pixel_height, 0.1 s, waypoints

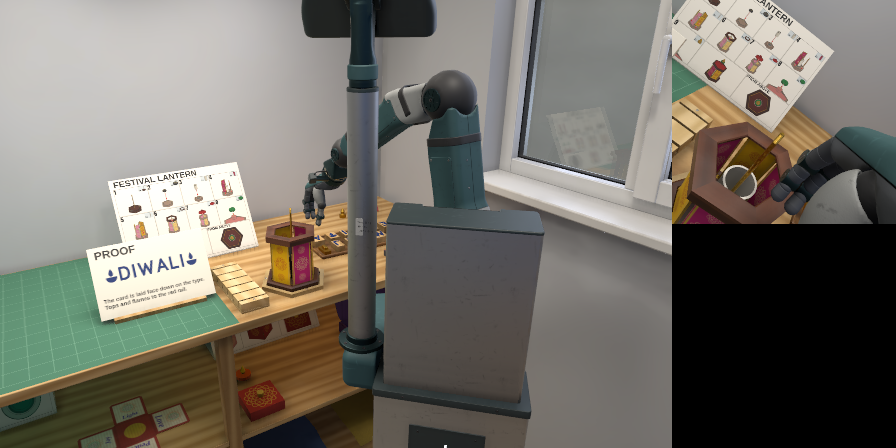R -67 505 1331, -11 99 -2, -47 -3 88, 38, tips 15 21 124, 21 74 126, 4 73 125. Base. Camera 729, -1 37 93, 100 1 0

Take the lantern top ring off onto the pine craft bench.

R313217224500500500499t500500500m500500500 B500500501
